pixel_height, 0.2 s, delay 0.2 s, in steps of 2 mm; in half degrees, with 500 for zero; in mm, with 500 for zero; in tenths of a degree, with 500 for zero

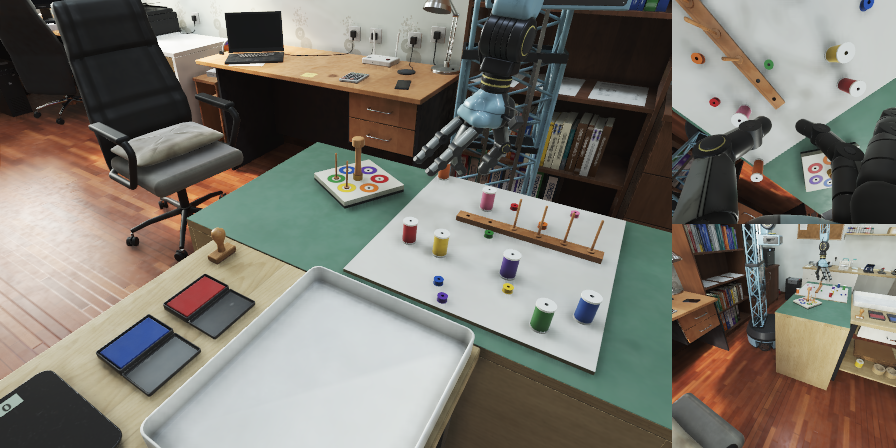R 308 449 900, -9 100 -2, -96 -9 -26, 32, tips 0 -29 176, 30 123 158, 0 26 178, -30 125 157. Base. Camera 1390, -1 56 83, 100 2 0

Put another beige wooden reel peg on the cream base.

R518178466499478499499t500500500i500503498m500500500r500500500 B500500500
